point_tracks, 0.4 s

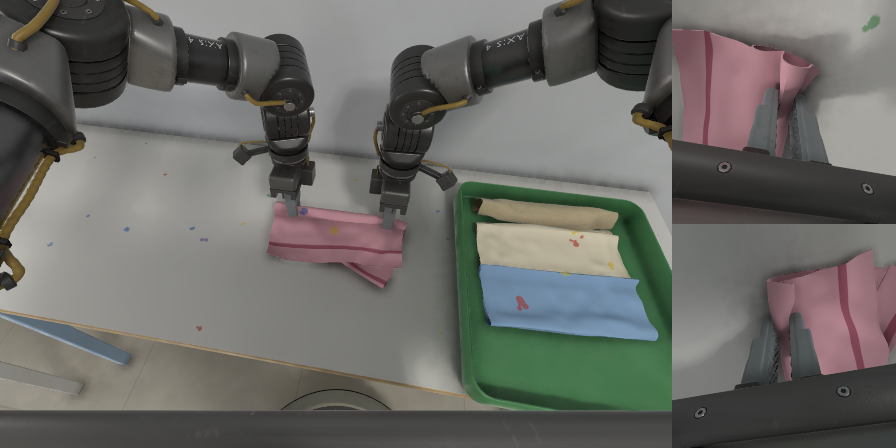R 105 -8 657, -3 68 73, -16 72 -67, 11. L -88 -34 675, -3 68 73, 17 -72 68, 12. Base. Head 0 55. Camera 565, 0 -57 -82
0: (396.6, 172.0, 0.569)
1: (387.3, 213.7, 0.668)
2: (386.4, 224.7, 0.647)
10: (288.4, 158.7, 0.588)
11: (294.8, 201.3, 0.686)
12: (290.9, 211.8, 0.665)
base: (0.000, 0.000, 0.000)
head: (0.001, 0.961)

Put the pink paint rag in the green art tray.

0: (396.5, 172.5, 0.574)
1: (387.2, 214.1, 0.672)
2: (386.4, 224.1, 0.652)
10: (289.2, 159.3, 0.592)
11: (295.4, 201.7, 0.690)
12: (291.9, 211.3, 0.670)
